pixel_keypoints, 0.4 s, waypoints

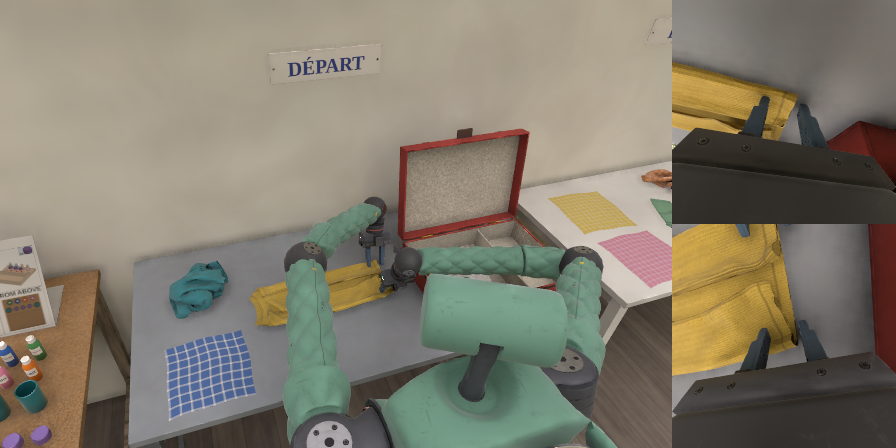R 185 224 1616, -20 52 83, 94 -14 31, 41. L 146 144 1717, 4 96 28, 95 -12 30, 40. Base. Camera 1192, 1 -78 -62

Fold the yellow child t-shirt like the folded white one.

R561573501544597502556593499 L536511500543556499531559502 B500500500
